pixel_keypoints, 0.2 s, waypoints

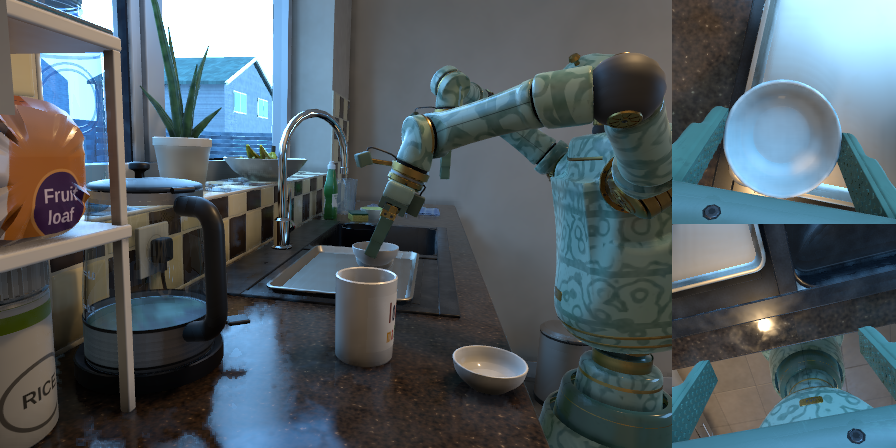R 267 -125 1127, -3 99 16, 21 -15 97, 110. L 71 38 825, -39 90 21, 20 -14 97, 83. Camera 267, 3 -99 -16

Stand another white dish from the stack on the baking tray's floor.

R610349500607425500606421500 L547437545526517540514529560
